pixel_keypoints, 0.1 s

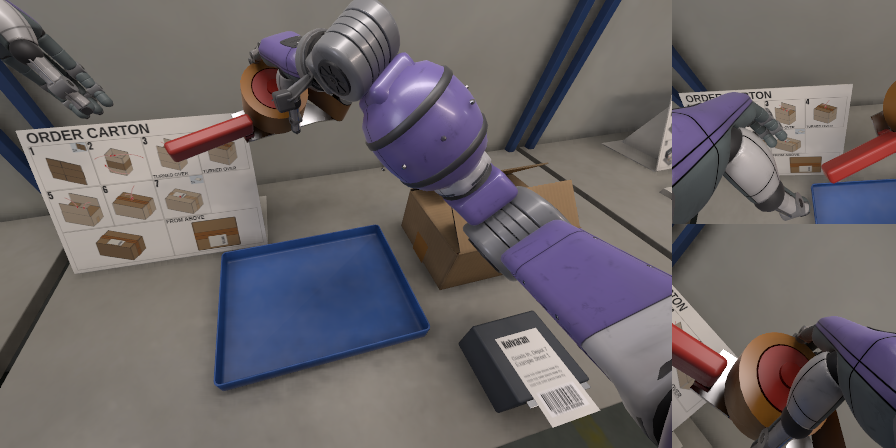R -99 -217 452, -26 20 94, -53 -84 3, 96, tips 17 -13 122, 22 113 120, 4 106 125, -12 99 122. L -302 -151 323, 46 64 61, 47 40 -78, 70, tips 15 -5 125, 21 -90 126, 4 -90 125, -12 -90 121. Base. Head -14 45. Camera 498, 0 -70 -71

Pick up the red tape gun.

R414197377432341418395249399t496532502i498463507m502469499r500494501 L133142498243317493263312504t500500500i500500499m500500500r500500500 B500500500
